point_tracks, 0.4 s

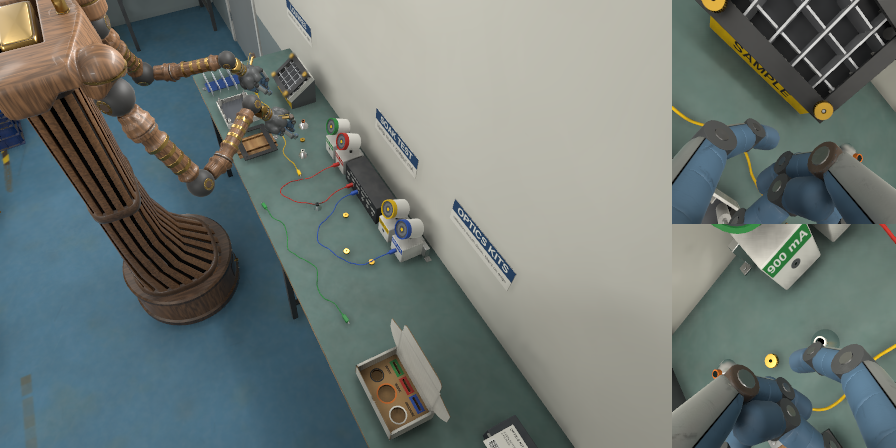R -199 -431 2255, 56 26 79, -71 64 29, 0, tips 0 19 150, 20 0 179, 0 -24 109, -20 0 179. L -346 -683 2445, 56 26 79, 71 -64 -29, 0, tips 0 -18 151, 19 0 178, 0 24 109, -20 0 179. Base. Camera 1688, -2 -59 -80
0: (275.8, 120.0, 2.161)
1: (294.1, 129.6, 2.252)
2: (291.1, 132.6, 2.258)
3: (0.000, 0.019, 0.150)
4: (0.020, 0.000, 0.179)
5: (0.000, -0.024, 0.109)
6: (-0.020, 0.000, 0.179)
10: (250.5, 76.7, 2.351)
11: (268.3, 87.2, 2.442)
12: (265.6, 90.0, 2.448)
13: (0.000, -0.018, 0.151)
14: (0.019, 0.000, 0.178)
15: (0.000, 0.024, 0.109)
16: (-0.020, 0.000, 0.179)
base: (0.000, 0.000, 0.000)

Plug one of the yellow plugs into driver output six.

0: (275.4, 120.0, 2.160)
1: (293.7, 131.3, 2.248)
2: (290.5, 133.9, 2.254)
3: (0.000, 0.024, 0.146)
5: (0.000, -0.026, 0.113)
6: (-0.020, 0.000, 0.178)
10: (250.2, 76.2, 2.352)
11: (266.9, 86.5, 2.449)
12: (264.3, 89.5, 2.453)
13: (0.000, -0.024, 0.144)
15: (0.000, 0.026, 0.113)
